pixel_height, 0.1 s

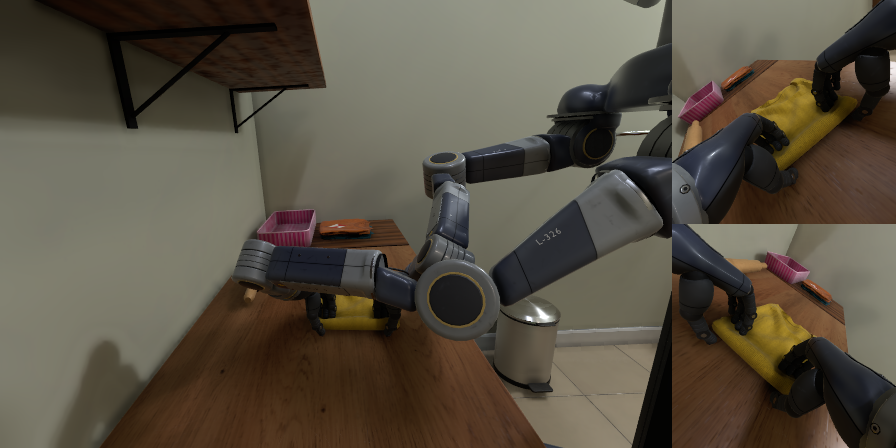R 80 375 572, -19 98 11, -18 -14 97, 36, tips 15 21 124, 21 72 126, 4 72 125, -13 72 122, -28 75 109. L -42 375 583, 21 98 8, -34 14 -93, 36, tips 15 -21 124, 21 -72 126, 4 -72 125, -13 -73 121, -27 -75 109. Base. Camera 394, -1 27 96, 100 5 0

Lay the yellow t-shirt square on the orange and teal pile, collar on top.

R383322017500500500501t500500500i500500500m500500500r500501500l501501500 L325321017500500500501t500501500m500500500r500500500l500500500
